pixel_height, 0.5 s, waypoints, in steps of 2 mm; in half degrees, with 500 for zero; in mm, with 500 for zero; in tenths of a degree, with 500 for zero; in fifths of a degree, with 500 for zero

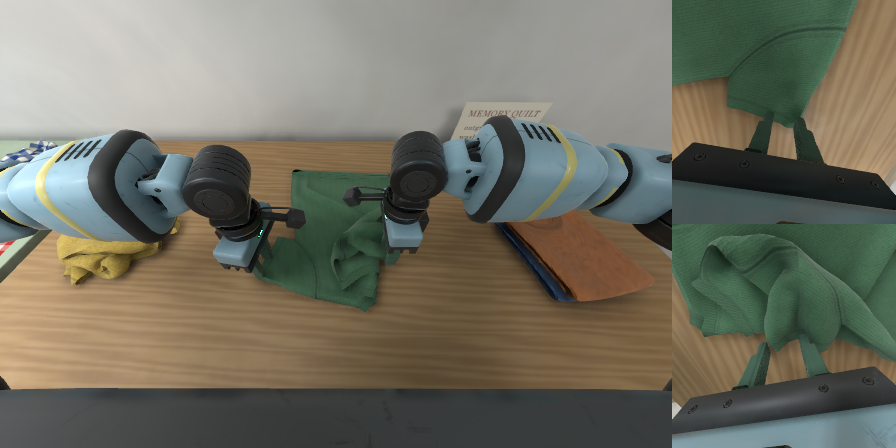R 110 397 246, 1 100 0, 1 0 100, 41. L -145 397 213, 0 100 0, -18 0 -98, 29. Base. Head 0 52. Camera 1227, 0 79 62, 100 0 0

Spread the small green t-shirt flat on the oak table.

R387251408500500500500 L263265410500500500500 E501500
